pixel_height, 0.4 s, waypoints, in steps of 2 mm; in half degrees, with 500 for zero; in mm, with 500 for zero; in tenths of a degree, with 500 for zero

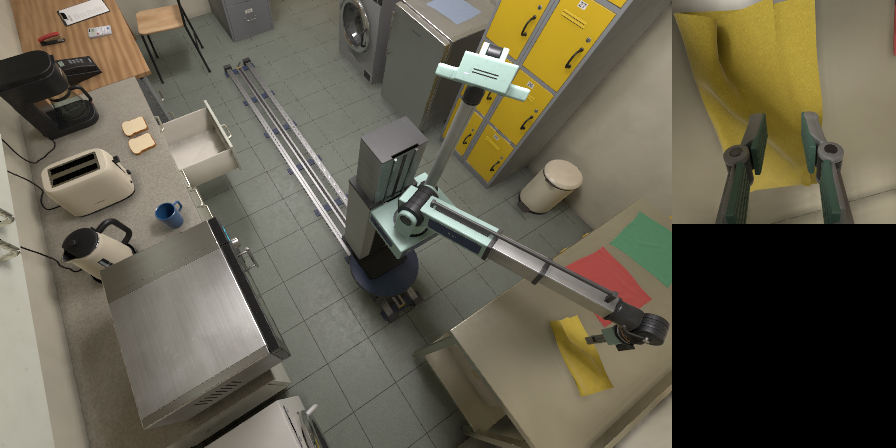R 948 1214 154, 0 100 0, 99 0 12, 29. Base. Camera 2154, 1 89 45, 100 -1 0

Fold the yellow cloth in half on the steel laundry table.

R582317470500500500497 B500500500
